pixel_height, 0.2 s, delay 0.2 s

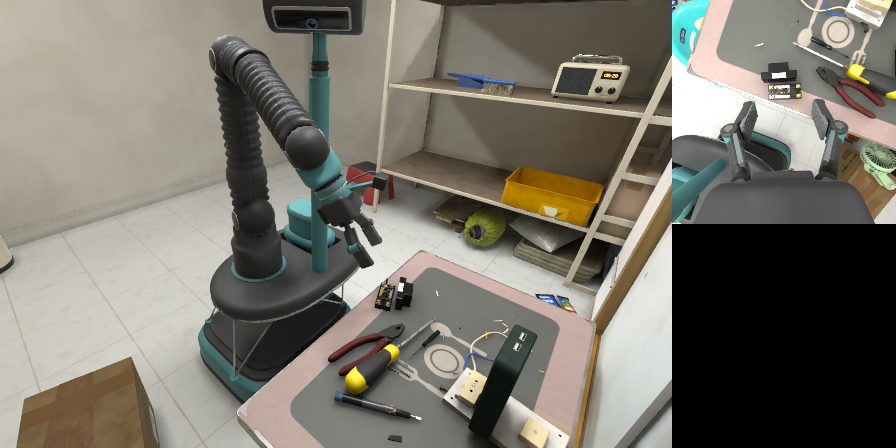R 79 365 538, 54 82 -18, -31 0 -95, 70. Camera 477, 1 49 87, 100 -3 0

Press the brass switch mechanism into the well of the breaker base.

R370249116500500500501
